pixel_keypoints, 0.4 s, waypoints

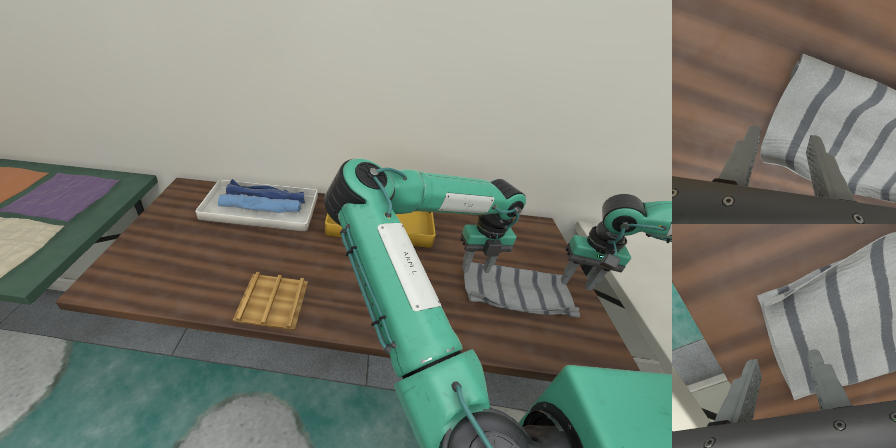R 605 144 874, -4 79 61, -95 -23 23, 45. L 362 110 899, -3 79 61, 100 2 2, 45. Base. Camera 698, 4 -78 -62

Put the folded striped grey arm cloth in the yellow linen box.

R759531514750586518723581509 L651509512650565508624559517 B500500500
